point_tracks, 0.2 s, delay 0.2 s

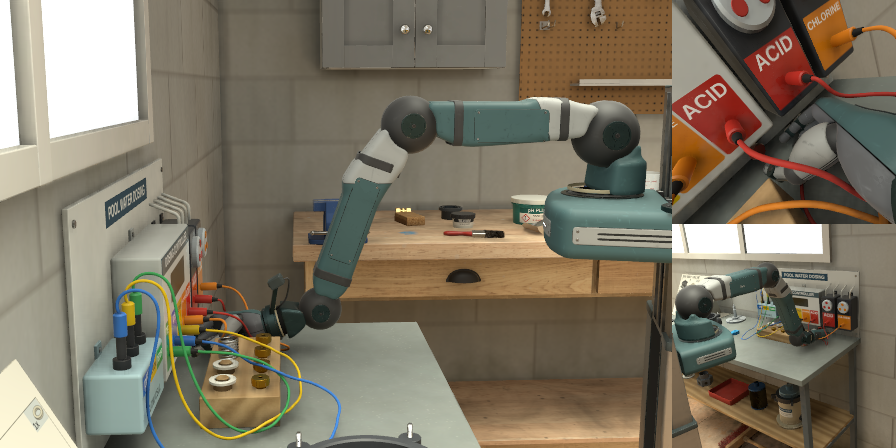R -252 214 1394, -71 41 -58, -65 -5 76, 21, tips 15 22 125, 15 73 125, 6 43 74. Base. Camera 463, 0 -99 -17
0: (242.6, 314.2, 1.463)
1: (194.7, 349.2, 1.378)
2: (182.5, 345.2, 1.409)
3: (0.015, 0.022, 0.125)
4: (0.015, 0.073, 0.125)
5: (0.006, 0.043, 0.074)
base: (0.000, 0.000, 0.000)

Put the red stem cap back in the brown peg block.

0: (236.0, 317.4, 1.459)
1: (187.3, 351.7, 1.374)
2: (174.9, 347.3, 1.406)
3: (0.015, 0.021, 0.125)
5: (0.006, 0.044, 0.075)
